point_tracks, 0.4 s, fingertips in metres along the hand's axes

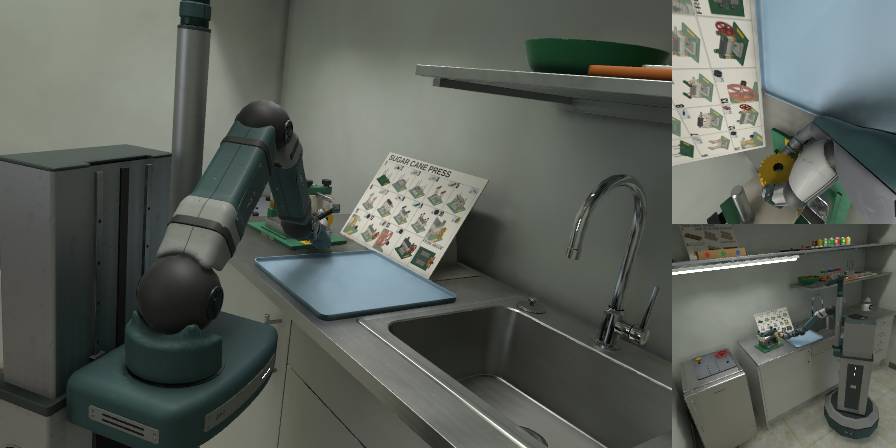R -30 -10 1514, 9 -50 86, 22 85 48, 30, tips 15 16 124, 15 77 125, 6 45 63. Base. Camera 1371, 12 -96 -25
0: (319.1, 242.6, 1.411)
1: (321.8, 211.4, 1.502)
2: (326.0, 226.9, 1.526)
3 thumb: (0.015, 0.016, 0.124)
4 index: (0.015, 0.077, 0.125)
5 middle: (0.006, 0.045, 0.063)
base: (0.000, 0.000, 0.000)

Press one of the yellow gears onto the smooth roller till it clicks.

0: (321.0, 240.9, 1.424)
1: (324.2, 212.5, 1.519)
2: (327.0, 223.2, 1.535)
3 thumb: (0.016, 0.036, 0.120)
4 index: (0.017, 0.058, 0.121)
